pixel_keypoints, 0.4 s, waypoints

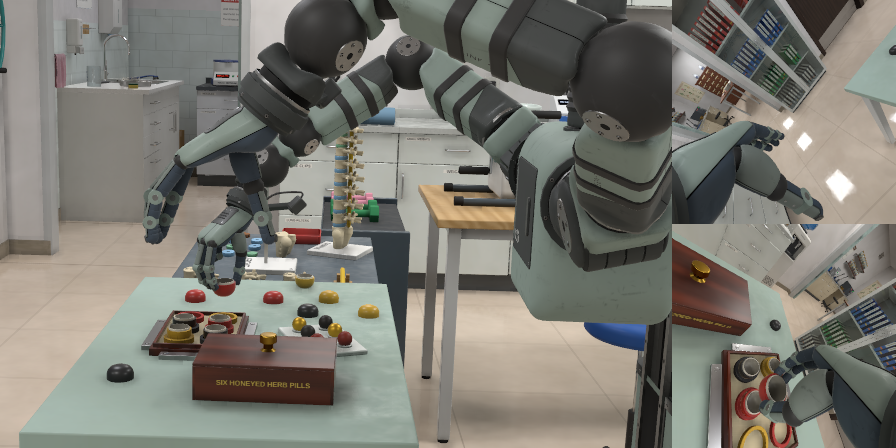R -180 90 1520, -2 98 19, -76 11 -64, 32, tips 13 14 104, 20 59 105, 5 59 105, -8 34 49. L -110 7 860, -3 98 19, 100 4 -3, 81, tips 13 10 103, 18 -89 104, 3 -89 105, -11 -90 102. Base. Camera 482, 3 -98 -19

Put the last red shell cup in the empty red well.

R355479541367583535345587547t500511498i499495499m500495498r500501499 L378310500433513500323507500 B500500500
